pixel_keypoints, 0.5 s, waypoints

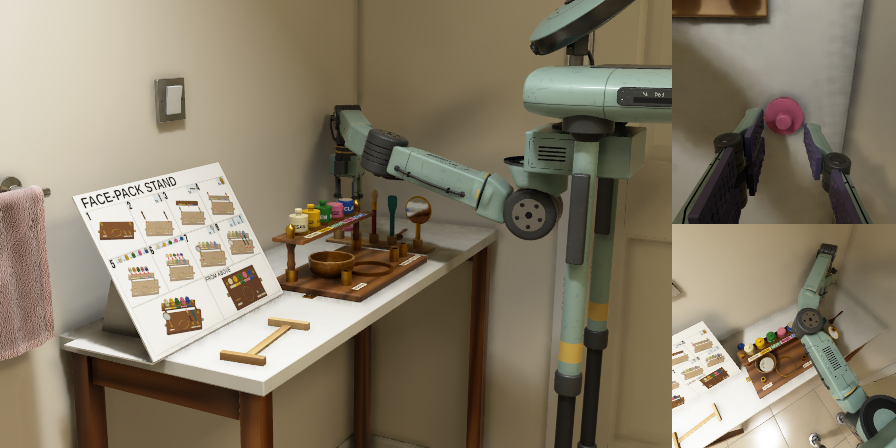R 31 -43 2309, 0 98 22, -88 -10 46, 34. Base. Camera 1324, 0 -98 -22

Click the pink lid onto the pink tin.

R510428502520495502499491503 B500500500
